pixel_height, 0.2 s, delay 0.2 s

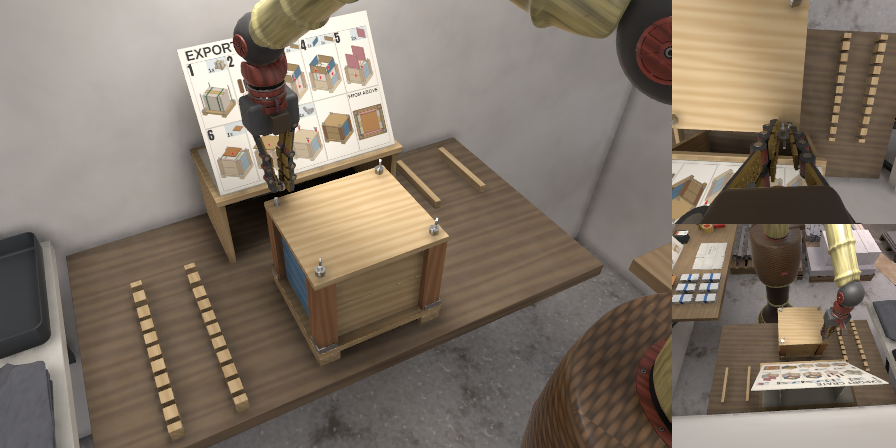R -124 625 825, 1 100 0, -86 1 -51, 16. Base. Camera 917, -2 67 74, 100 3 0

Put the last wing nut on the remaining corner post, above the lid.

R273185279500493501485 B500500500
